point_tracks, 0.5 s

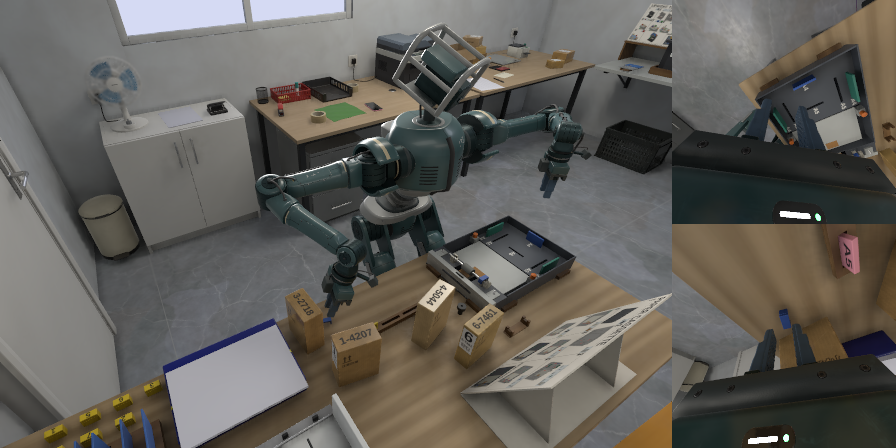R -17 241 1058, -27 80 53, 22 59 -78, 24. L 703 -111 1246, 2 79 61, -20 60 -78, 35. Base. Camera 1673, -2 -79 -61
0: (341.0, 277.1, 0.994)
1: (327.6, 301.7, 1.075)
2: (330.8, 313.6, 1.041)
10: (556.7, 157.8, 1.173)
11: (546.6, 194.4, 1.225)
12: (542.7, 185.7, 1.267)
base: (0.000, 0.000, 0.000)

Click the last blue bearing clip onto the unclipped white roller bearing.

0: (337.5, 286.9, 1.013)
1: (324.7, 310.6, 1.093)
2: (328.0, 322.6, 1.059)
10: (556.7, 157.8, 1.173)
11: (546.6, 194.5, 1.224)
12: (542.7, 185.8, 1.267)
